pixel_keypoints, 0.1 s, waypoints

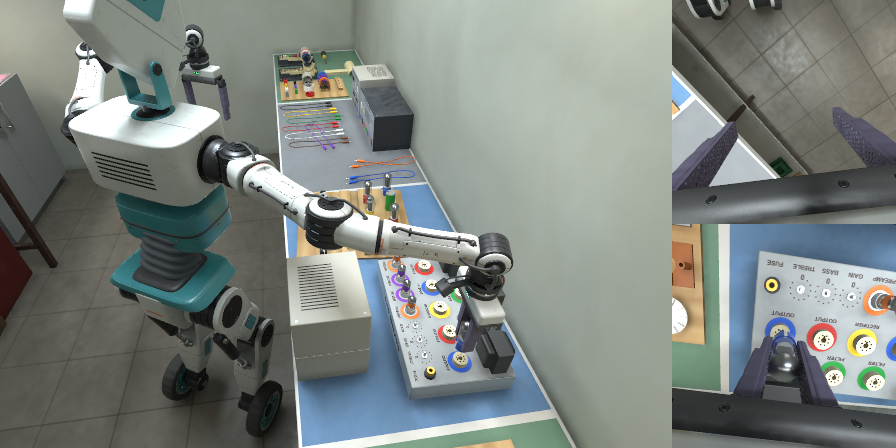R 282 250 897, 1 76 65, -10 -65 76, 31. L -448 -396 1466, 1 77 64, -93 -23 29, 128. Base. Camera 916, -1 -77 -64

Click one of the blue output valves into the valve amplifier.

R638625508629683520626670494 L367284500 B500500501
